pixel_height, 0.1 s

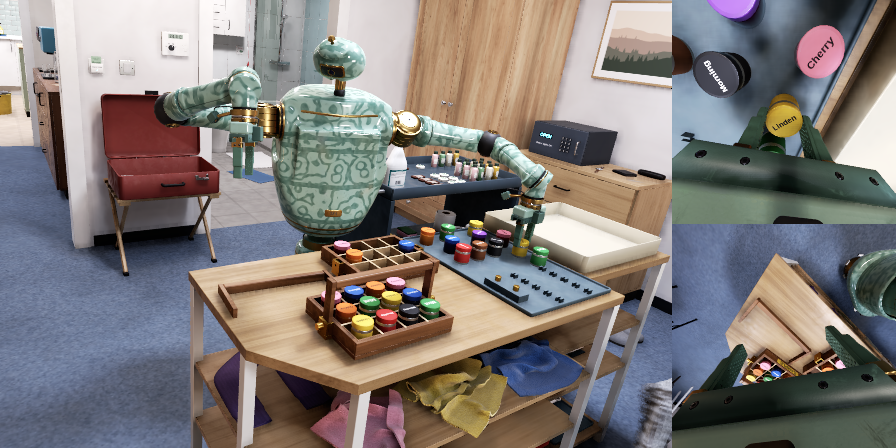R -198 343 1241, 6 98 -19, 7 19 98, 110. L 655 561 1515, 0 100 0, 82 0 58, 44. Base. Camera 617, 3 35 94, 100 -10 0

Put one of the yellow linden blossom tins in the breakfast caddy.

R243171273 L523234079498500497492 B500500500
